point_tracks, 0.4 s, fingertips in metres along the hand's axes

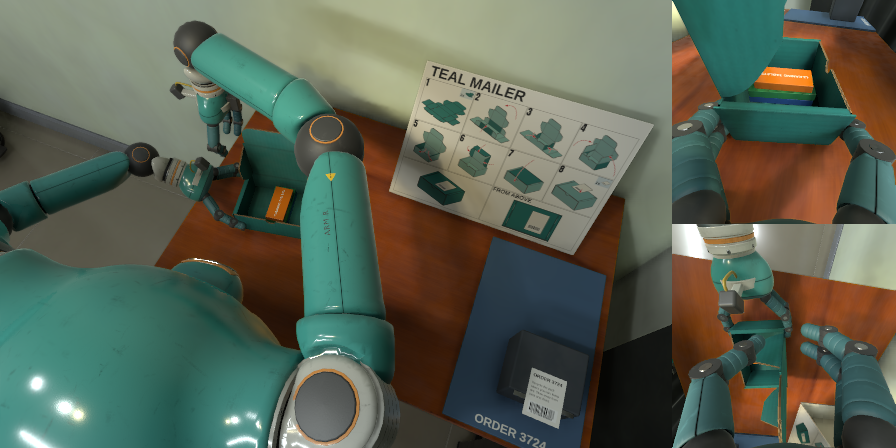R -222 -174 916, -1 46 89, 20 -87 46, 39, tips 0 -30 145, 12 27 146, -12 26 147. L -198 -55 1004, 90 34 27, -19 87 -46, 111, tips 0 65 146, 12 -62 147, -12 -63 147. Base. Camera 1644, -1 -46 -89
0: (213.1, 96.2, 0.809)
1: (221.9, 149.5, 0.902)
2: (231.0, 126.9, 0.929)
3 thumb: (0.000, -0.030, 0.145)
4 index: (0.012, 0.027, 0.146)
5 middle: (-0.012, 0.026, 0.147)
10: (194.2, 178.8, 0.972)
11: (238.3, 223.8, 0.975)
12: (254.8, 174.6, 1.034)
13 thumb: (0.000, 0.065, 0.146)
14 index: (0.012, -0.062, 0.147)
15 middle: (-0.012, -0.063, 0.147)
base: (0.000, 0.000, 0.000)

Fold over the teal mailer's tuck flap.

0: (210.0, 68.4, 0.750)
1: (215.6, 127.0, 0.844)
2: (225.1, 104.2, 0.870)
3 thumb: (0.000, -0.029, 0.145)
4 index: (0.012, 0.026, 0.146)
10: (194.5, 179.6, 0.974)
11: (239.3, 221.8, 0.980)
12: (254.0, 178.5, 1.034)
13 thumb: (0.000, 0.052, 0.149)
14 index: (0.012, -0.050, 0.149)
15 middle: (-0.012, -0.050, 0.149)
